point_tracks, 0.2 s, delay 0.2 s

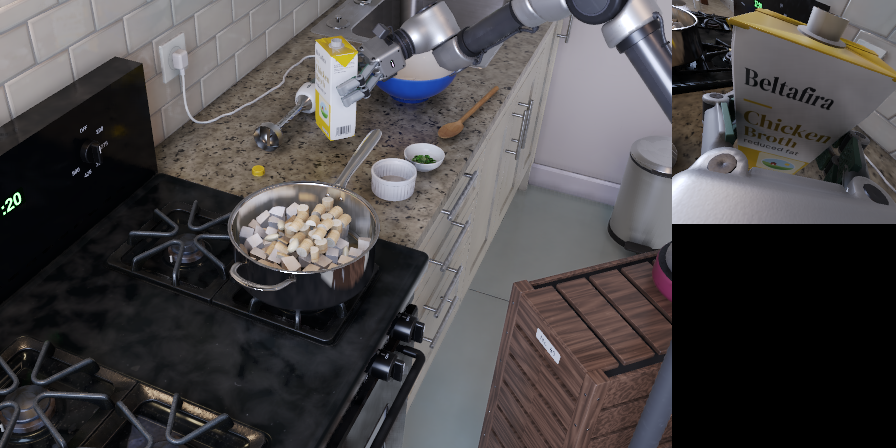R -1 -287 1594, -85 52 -9, -41 -55 72, 85. Camera 879, 2 -79 -61
0: (383.3, 54.2, 1.604)
1: (345.1, 94.6, 1.556)
2: (324.0, 73.1, 1.632)

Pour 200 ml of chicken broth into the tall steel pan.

0: (383.5, 52.1, 1.598)
1: (344.5, 92.0, 1.552)
2: (324.3, 71.1, 1.624)
